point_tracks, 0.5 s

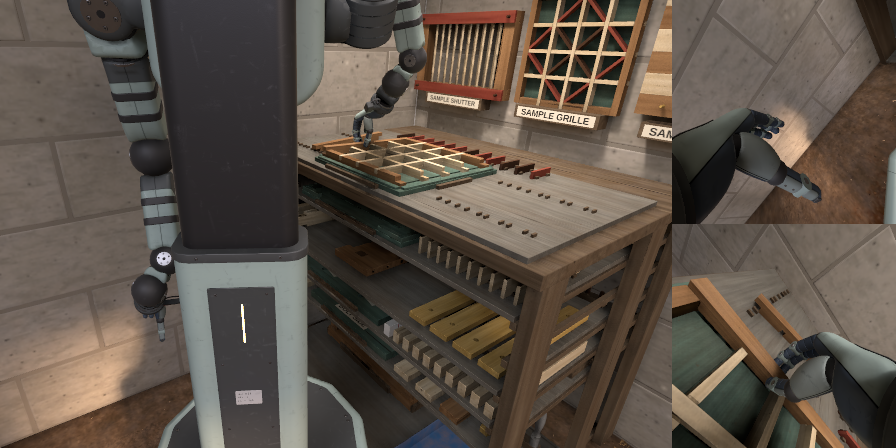R 78 -236 1214, -4 90 44, -60 -37 71, 13, tips 13 28 104, 20 53 105, 5 53 105, -8 36 47. L -442 251 1047, -6 89 46, 50 42 -76, 81, tips 13 10 103, 18 -89 104, 3 -89 105, -11 -90 102. Base. Camera 1150, 3 -92 -40
0: (364.8, 98.7, 1.161)
1: (365.6, 142.7, 1.203)
2: (358.3, 140.0, 1.226)
3: (0.013, 0.028, 0.104)
4: (0.020, 0.053, 0.105)
5: (0.005, 0.053, 0.105)
6: (-0.008, 0.036, 0.047)
10: (151.0, 284.4, 0.992)
11: (161.2, 336.6, 1.009)
12: (154.0, 312.1, 1.085)
13: (0.013, 0.010, 0.103)
14: (0.018, -0.089, 0.104)
15: (0.003, -0.089, 0.105)
16: (-0.011, -0.090, 0.102)
base: (0.000, 0.000, 0.000)

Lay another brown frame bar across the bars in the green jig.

0: (364.8, 98.0, 1.161)
1: (366.2, 142.2, 1.201)
2: (358.0, 139.2, 1.227)
3: (0.013, 0.025, 0.104)
4: (0.019, 0.055, 0.106)
5: (0.005, 0.055, 0.106)
6: (-0.008, 0.035, 0.048)
10: (150.9, 284.3, 0.992)
11: (161.2, 336.6, 1.009)
12: (154.0, 312.1, 1.085)
